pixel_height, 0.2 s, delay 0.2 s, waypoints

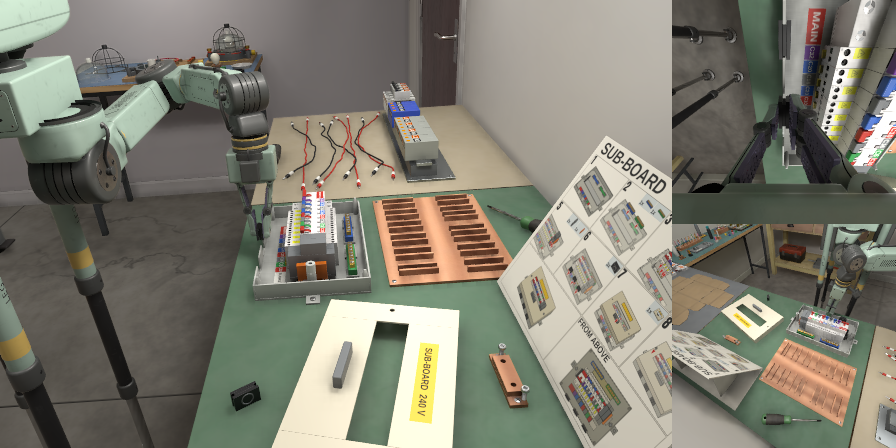R -173 462 888, 0 99 -10, 100 1 3, 12. Base. Camera 527, -3 47 88, 100 6 0

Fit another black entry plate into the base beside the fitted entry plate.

R260229055500501500488 B501500500
